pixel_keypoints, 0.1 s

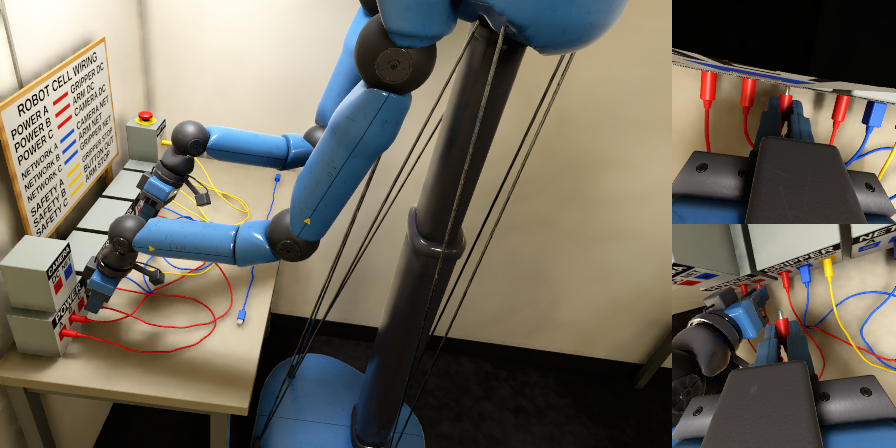R -418 7 1078, -54 81 23, 0 -27 96, 12. L -512 168 1069, -54 67 51, 5 -58 81, 12. Base. Camera 1711, 15 -80 -58

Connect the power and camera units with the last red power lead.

R331434500304505505307501495 L273563500258610495254621504 B500500500
